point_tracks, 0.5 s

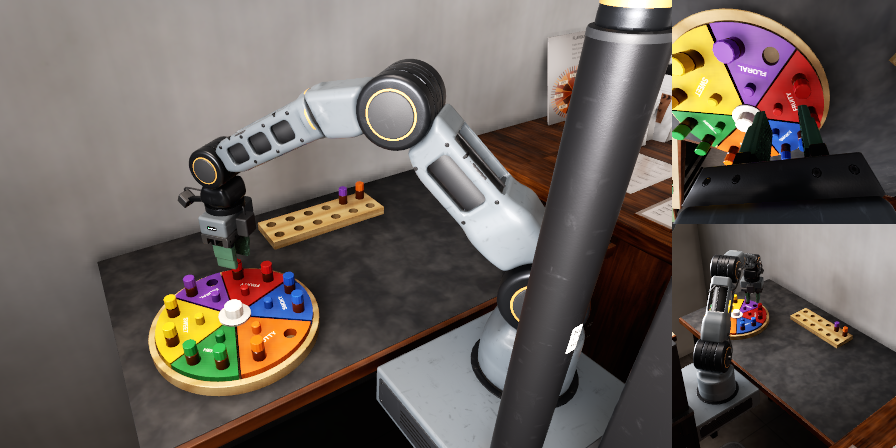R -191 57 893, 3 85 53, 36 -50 79, 34. Base. Camera 621, -3 -85 -53
0: (223.1, 197.3, 0.829)
1: (225.1, 261.7, 0.871)
2: (240.3, 245.7, 0.914)
base: (0.000, 0.000, 0.000)

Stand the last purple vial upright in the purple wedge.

0: (267.9, 169.4, 0.919)
1: (267.5, 229.1, 0.961)
2: (279.9, 216.0, 1.004)
